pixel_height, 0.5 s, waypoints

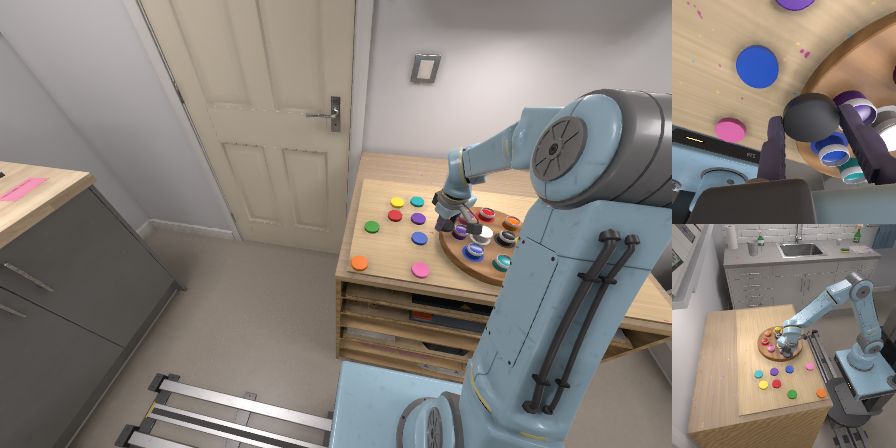R 289 494 457, 0 100 0, 87 0 49, 45. Base. Camera 583, 0 73 69, 100 0 0

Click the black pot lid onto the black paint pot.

R488226103500500500491 B500500500
